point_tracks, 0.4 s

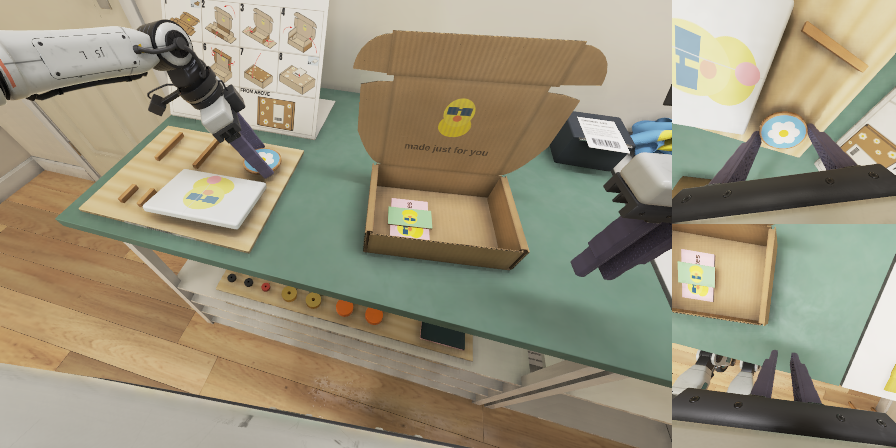R 349 57 385, 0 62 79, 99 11 -9, 24. L -166 -148 643, 36 46 81, -34 -74 57, 85. Base. Head 9 53. Camera 1233, 0 -61 -79
0: (680.4, 206.0, 0.291)
1: (578.2, 263.4, 0.387)
2: (613.1, 267.6, 0.383)
10: (225.0, 115.8, 0.545)
11: (256.5, 143.1, 0.673)
12: (265.6, 172.0, 0.613)
base: (0.000, 0.000, 0.000)
head: (0.159, 0.917)

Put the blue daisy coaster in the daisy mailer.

0: (680.4, 206.0, 0.291)
1: (578.0, 263.4, 0.387)
2: (613.3, 267.6, 0.383)
10: (222.7, 103.4, 0.516)
11: (256.4, 135.3, 0.642)
12: (265.2, 162.7, 0.586)
